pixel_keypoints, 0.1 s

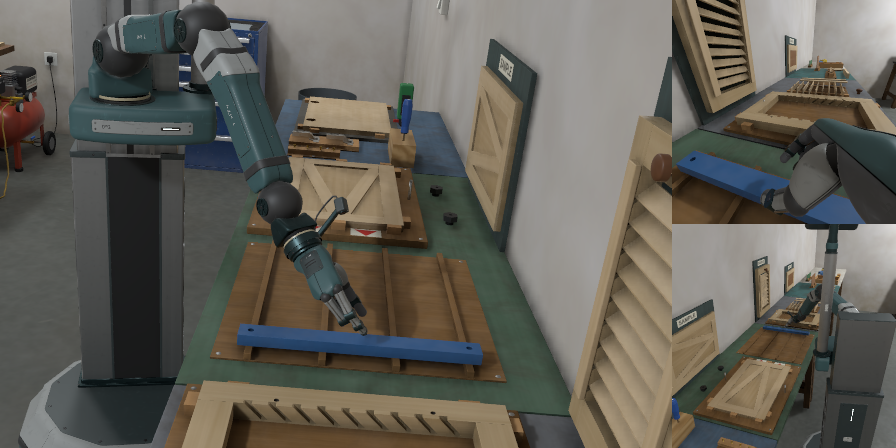R 40 153 1206, 61 74 29, -2 37 -93, 27, tips 15 18 124, 15 76 126, 7 43 74. Base. Camera 643, 8 -92 -37

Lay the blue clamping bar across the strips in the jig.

R477572505522642503522661506t500500500i500500500m500500500 B500500500
